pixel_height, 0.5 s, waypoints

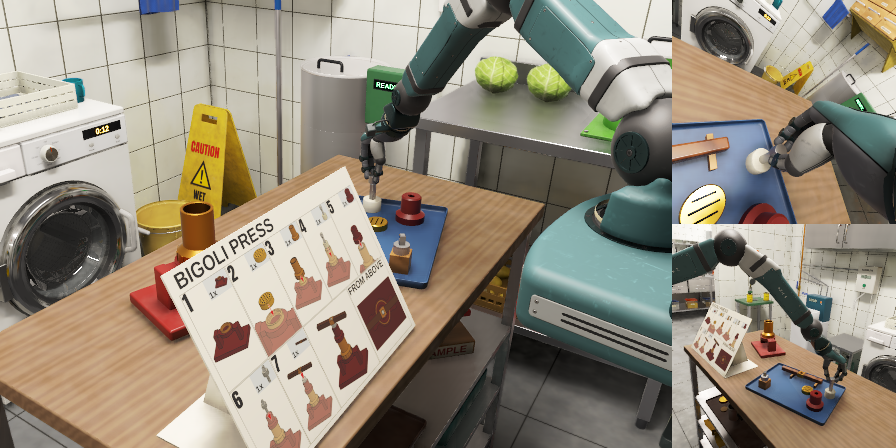R 97 527 1332, 0 100 0, -42 0 91, 14, tips 15 32 124, 21 60 126, 4 61 125. Base. Camera 617, 1 44 90, 100 -3 0

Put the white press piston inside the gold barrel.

R369160126500501500486t502519494i499487495m500495498 B500500500
